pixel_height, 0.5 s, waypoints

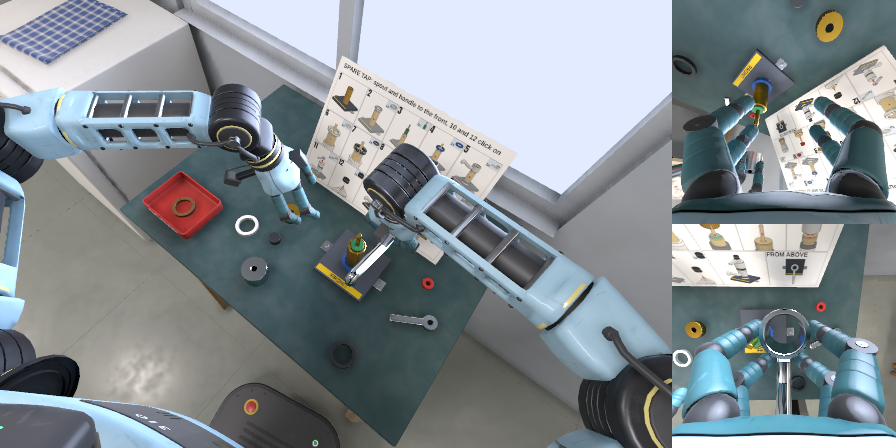R 135 542 299, 19 95 24, 79 0 -62, 40, tips 19 -27 130, 19 29 130, -19 14 129, -19 -14 129. L -34 552 364, 38 92 5, -11 -1 99, 61, tips 18 39 131, 19 -39 131, -19 -38 131, -19 38 131. Base. Camera 757, 4 87 49, 100 -5 0

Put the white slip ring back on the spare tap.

R354238158500500501485t499527490i500459478m500475487r500524488 L245189169501531537499t500500500i500500501m500501500r500500500 B500500500
